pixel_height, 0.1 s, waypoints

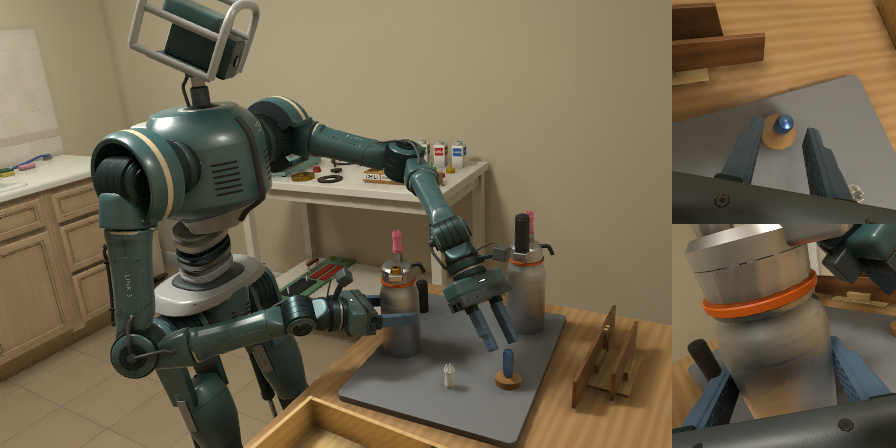R 83 528 1005, 95 16 28, 28 0 -96, 74. L 243 538 879, 30 78 -55, -87 -2 -49, 36. Base. Camera 631, -3 32 95, 100 9 0

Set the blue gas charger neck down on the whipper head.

R401308103500500500491 L505356064500501500500 B500500500
